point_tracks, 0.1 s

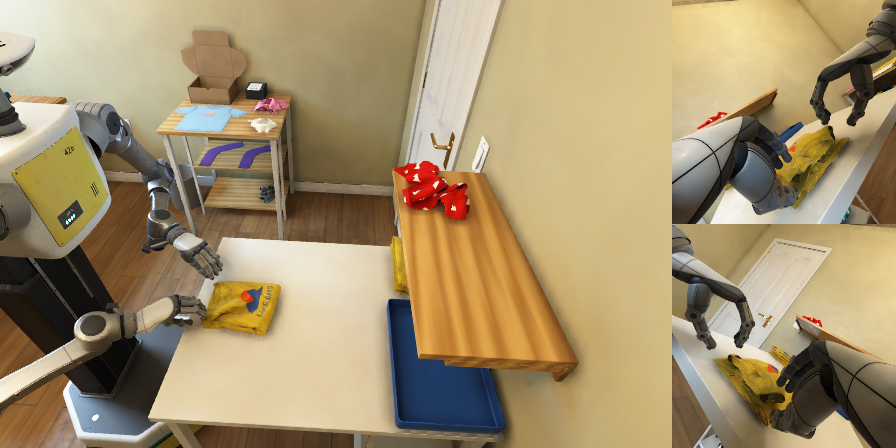R -398 257 998, 51 42 75, 72 -68 -11, 32, tips 15 27 134, 25 75 135, 6 75 135, -11 75 131. L -396 157 1113, 49 83 28, -69 16 71, 32, tips 15 -26 134, 25 -75 135, 6 -74 135, -11 -75 131. Base. Camera 1697, 4 -75 -65
0: (154.8, 304.1, 0.908)
1: (186.7, 320.8, 1.001)
2: (199.3, 308.7, 0.995)
3: (0.015, 0.027, 0.134)
4: (0.025, 0.075, 0.135)
5: (0.006, 0.075, 0.135)
6: (-0.011, 0.075, 0.131)
10: (184.8, 242.0, 1.079)
11: (204.6, 273.6, 1.132)
12: (211.8, 272.6, 1.095)
13: (0.015, -0.026, 0.134)
14: (0.025, -0.075, 0.135)
15: (0.006, -0.074, 0.135)
16: (-0.011, -0.075, 0.131)
base: (0.000, 0.000, 0.000)

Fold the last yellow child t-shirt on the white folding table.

0: (149.9, 302.7, 0.900)
1: (182.5, 319.7, 0.993)
2: (195.3, 307.5, 0.987)
3: (0.014, 0.026, 0.134)
10: (181.3, 238.9, 1.075)
11: (201.4, 270.8, 1.128)
12: (208.5, 269.6, 1.091)
13: (0.014, -0.026, 0.134)
14: (0.025, -0.075, 0.136)
15: (0.006, -0.075, 0.135)
